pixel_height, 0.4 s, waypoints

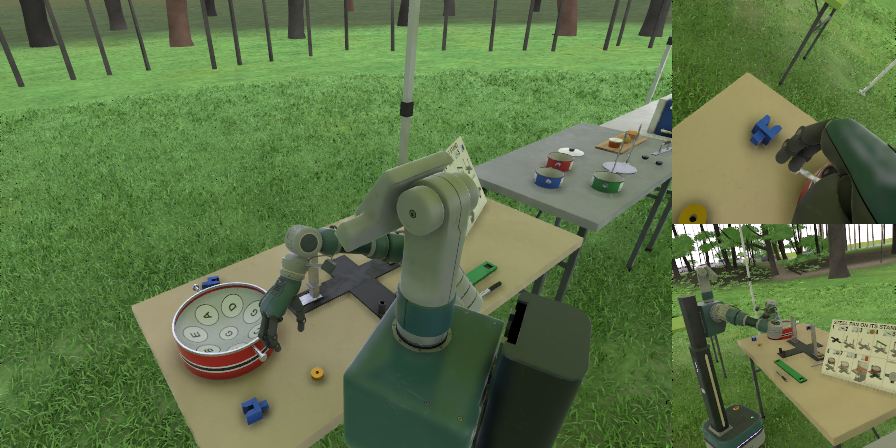R -121 704 665, 12 98 -12, -70 0 -71, 60, tips 15 9 124, 24 84 126, 6 85 125, -10 40 66, -21 39 60. Base. Camera 822, -1 52 85, 100 1 0

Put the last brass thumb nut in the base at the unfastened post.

R312356063499458500501t500500500i500500500m500500500r500500500l500500500 B500500500
